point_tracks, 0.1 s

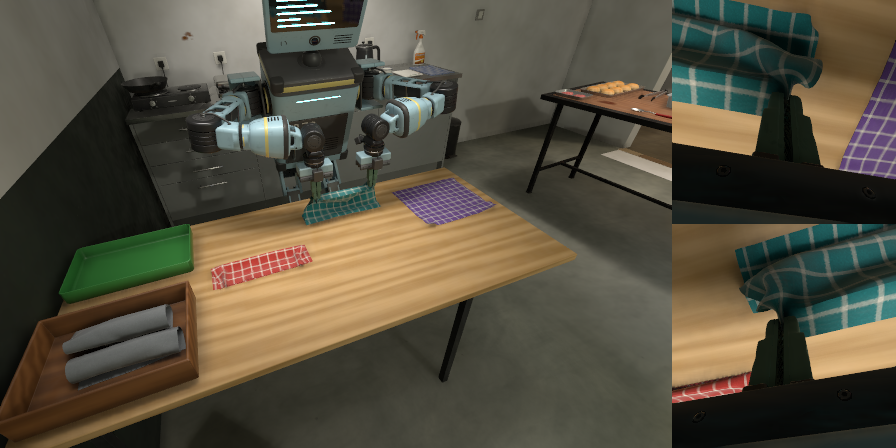R -67 -100 1105, 2 78 63, 94 -22 25, 2. L 129 -150 1164, 1 77 63, 94 -22 25, 3. Base. Camera 681, -4 -81 -59
0: (313.3, 162.5, 1.029)
1: (312.2, 194.5, 1.102)
2: (318.5, 193.2, 1.107)
10: (372.5, 151.3, 1.088)
11: (373.4, 181.0, 1.167)
12: (367.6, 182.2, 1.161)
base: (0.000, 0.000, 0.000)

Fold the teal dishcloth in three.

0: (312.6, 164.5, 1.045)
1: (312.0, 195.9, 1.118)
2: (317.5, 194.7, 1.123)
10: (371.1, 153.6, 1.104)
11: (372.4, 182.7, 1.183)
12: (366.0, 184.0, 1.177)
